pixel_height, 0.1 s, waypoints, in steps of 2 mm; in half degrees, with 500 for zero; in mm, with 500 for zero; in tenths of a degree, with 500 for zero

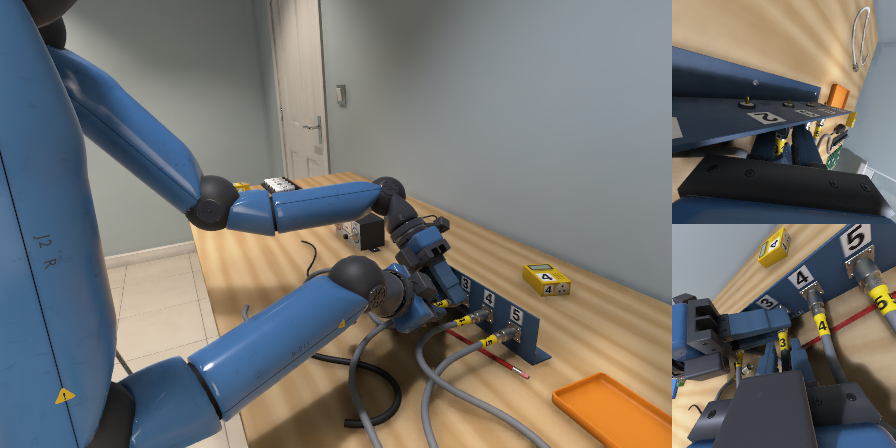R 142 371 593, 58 54 60, 34 51 -79, 22. L 182 372 615, 44 70 -57, 28 -71 -65, 25. Base. Camera 1262, -2 34 94, 100 5 0

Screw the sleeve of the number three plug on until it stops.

R431305445500500500487 L451298446 B500500500
